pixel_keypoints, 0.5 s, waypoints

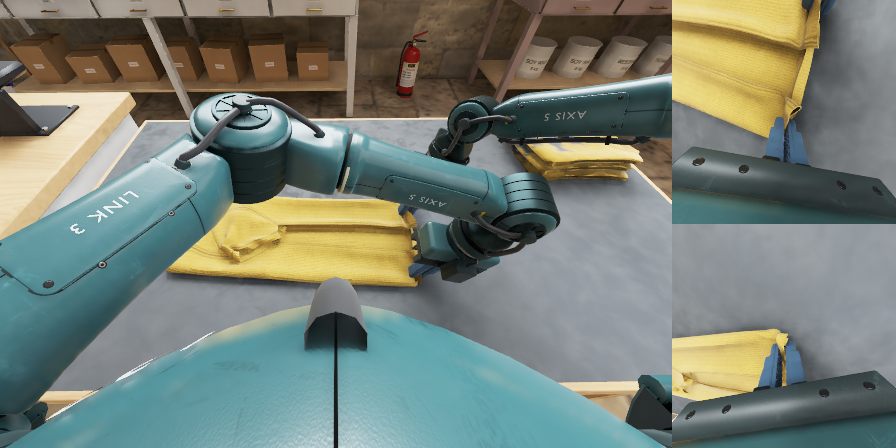R 147 -30 564, -30 61 73, 95 20 22, 7. L 143 82 476, -29 48 83, 95 19 23, 4. Base. Head 0 52. Camera 1281, 0 -62 -79

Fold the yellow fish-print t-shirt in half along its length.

R593394464557465473567468469 L616509455578560466569557470 B500500500
